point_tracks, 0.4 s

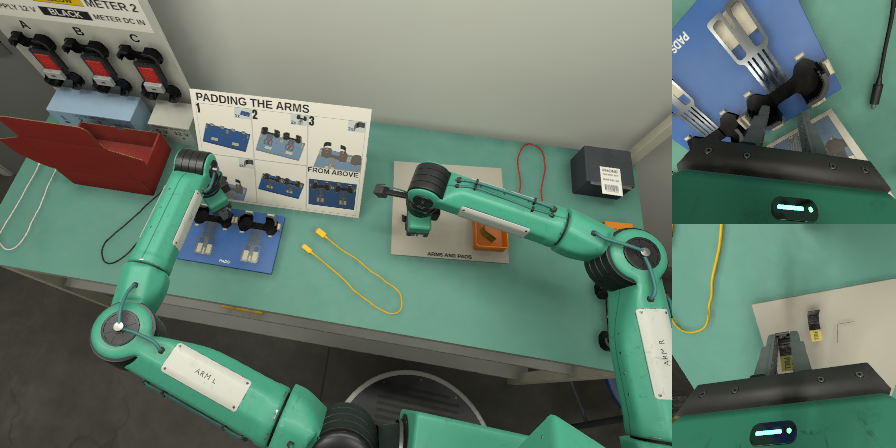R 184 7 992, 1 40 92, 9 -91 40, 17. L -304 -40 1071, 0 40 91, -58 -75 33, 39. Base. Camera 996, -1 -39 -92
0: (419.6, 204.0, 0.882)
1: (410.4, 232.9, 0.985)
2: (410.5, 218.9, 1.000)
10: (206.4, 185.4, 0.961)
11: (214.1, 199.5, 1.081)
12: (225.0, 216.1, 1.061)
base: (0.000, 0.000, 0.000)

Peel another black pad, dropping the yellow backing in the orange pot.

0: (419.8, 203.9, 0.883)
1: (410.5, 232.5, 0.985)
2: (410.7, 219.0, 1.000)
10: (201.5, 183.7, 0.943)
11: (210.0, 197.9, 1.063)
12: (221.1, 214.7, 1.043)
base: (0.000, 0.000, -0.001)
